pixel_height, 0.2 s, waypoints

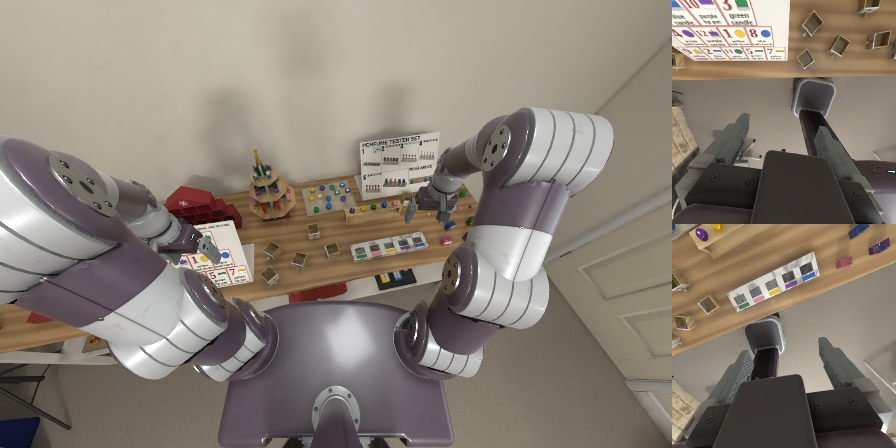R 277 579 398, 0 100 0, 100 0 0, 94. L -356 525 239, 0 100 0, 100 0 0, 94. Base. Head 0 57. Camera 961, 0 84 55, 100 0 0

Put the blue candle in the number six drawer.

R423217382 L195257436 B553494532
